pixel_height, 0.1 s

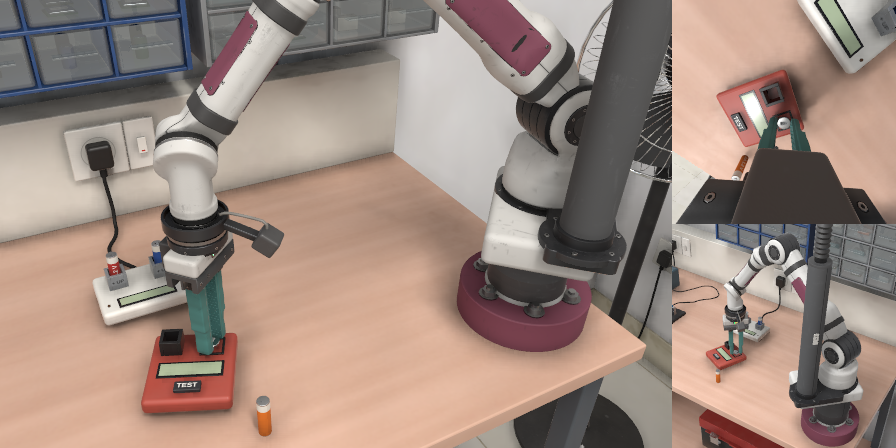R -141 522 557, 0 100 0, 34 0 94, 19. Camera 567, 1 55 84, 100 -1 0

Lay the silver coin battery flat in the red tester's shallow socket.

R211337040500500500510
